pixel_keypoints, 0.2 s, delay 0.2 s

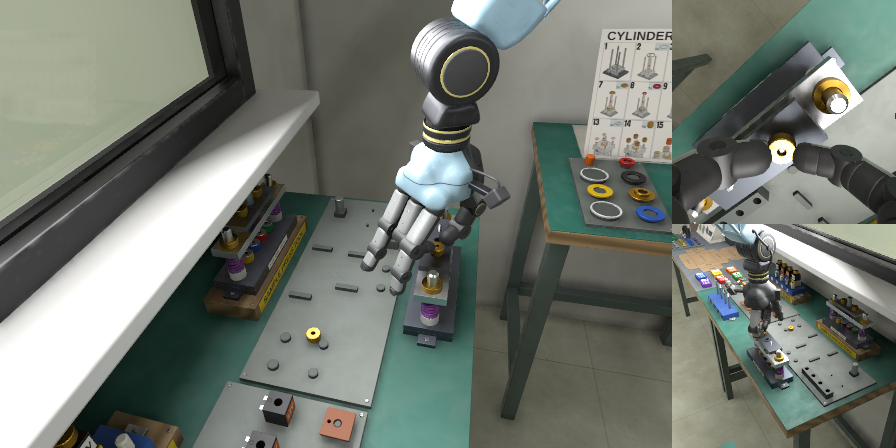R 152 35 675, 7 80 60, -86 35 -37, 14, tips 0 -21 158, 30 94 176, 0 16 160, -30 103 173. Camera 561, -7 -80 -60

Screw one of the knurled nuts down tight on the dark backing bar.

R603431503604533488591531516t500509496i500500500m500487493r500505497
